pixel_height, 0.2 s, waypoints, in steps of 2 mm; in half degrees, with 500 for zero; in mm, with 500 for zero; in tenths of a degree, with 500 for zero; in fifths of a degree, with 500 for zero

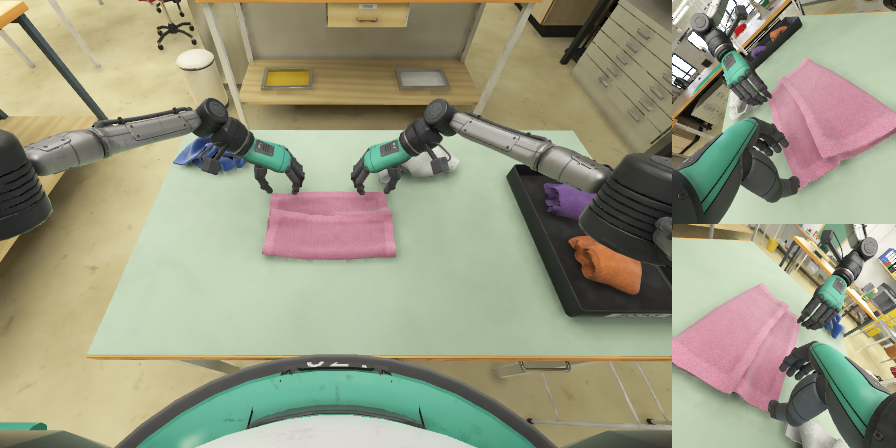R 95 531 444, -4 100 -1, -100 -4 0, 46, tips 15 16 124, 21 77 125, 4 77 125, -13 78 122, -28 80 109. L -133 531 445, 4 100 0, -100 4 -1, 46, tips 15 -16 124, 21 -78 125, 4 -77 125, -13 -78 122, -28 -80 110. Base. Head 0 54. Camera 1371, 0 84 54, 100 0 0

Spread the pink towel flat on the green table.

R373189419500500500501t500500500i500500500r500500500l500500500 L282189418500500500500t500501500i500500500m500500500r500500500l500501499 B500500500
